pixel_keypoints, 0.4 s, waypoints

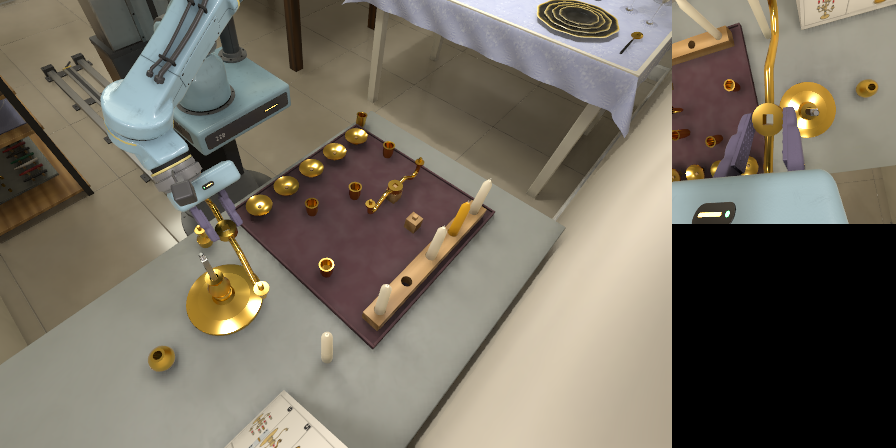R -191 12 573, 42 83 37, -72 55 -41, 32. Camera 684, 2 -58 -82

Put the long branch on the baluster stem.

R322412484376506477366517499
